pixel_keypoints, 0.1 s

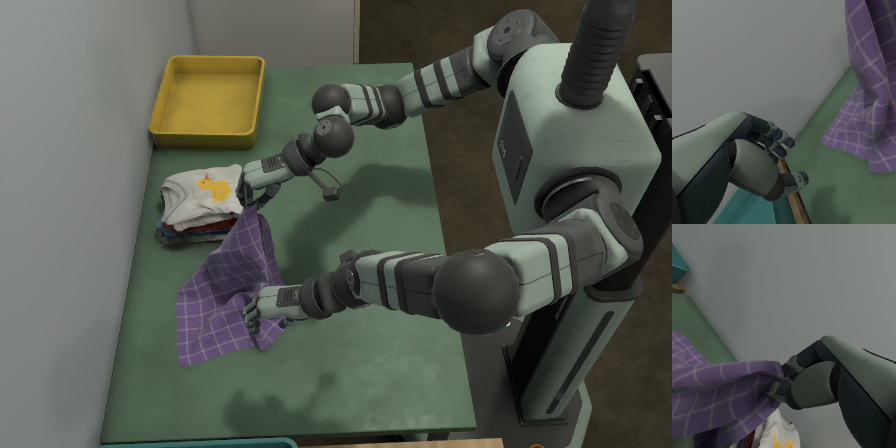R -153 -32 1195, -37 63 68, -90 -6 -43, 0, tips 12 31 105, 18 41 105, 4 41 106, -10 38 102. L -108 158 1098, -26 58 77, 96 24 15, 30, tips 11 -18 104, 19 -61 107, 3 -60 105, -11 -58 102. Base. Camera 1920, -1 -62 -79

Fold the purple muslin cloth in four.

R434402502419474501409472501t505534482i497480490m500489494r500500500 L453583523455643521429635523t500500500i500500499m500499500r500499500 B500500500
